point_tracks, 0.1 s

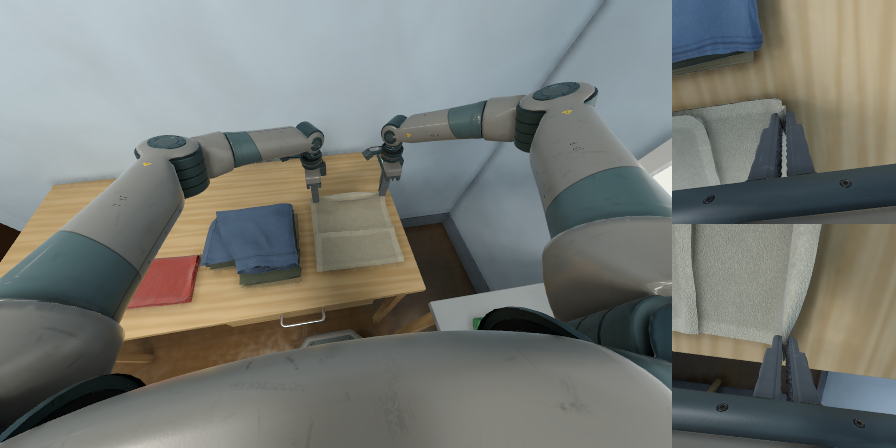R 179 -126 870, 1 57 82, -13 -82 56, 6. L -77 -99 851, 0 57 82, -13 -82 56, 6. Base. Head -9 57. Camera 1523, 0 -54 -84
0: (386.8, 166.6, 0.771)
1: (382.0, 193.0, 0.863)
2: (380.3, 188.1, 0.877)
10: (311.9, 173.3, 0.752)
11: (314.4, 194.4, 0.859)
12: (315.0, 199.6, 0.844)
base: (0.000, 0.000, 0.000)
head: (-0.151, 1.001)

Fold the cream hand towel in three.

0: (390.9, 166.7, 0.731)
1: (384.9, 193.3, 0.827)
2: (383.1, 187.6, 0.841)
10: (311.9, 174.1, 0.711)
11: (314.3, 194.5, 0.821)
12: (315.0, 200.4, 0.807)
